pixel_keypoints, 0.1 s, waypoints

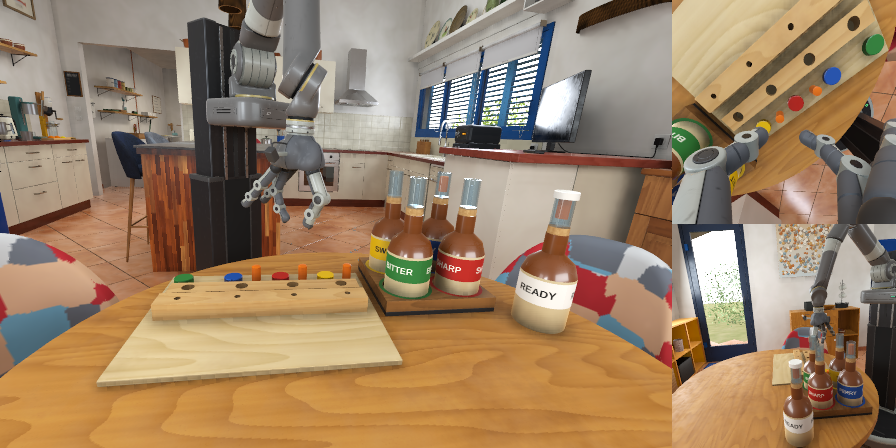R -88 -19 719, -8 96 28, -85 -21 48, 41, tips 0 -33 176, 30 124 157, 0 31 178, -30 125 157. Camera 348, 5 -96 -26

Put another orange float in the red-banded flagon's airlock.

R453420508463504505439495509t500500500i500499501m500500500r500499500
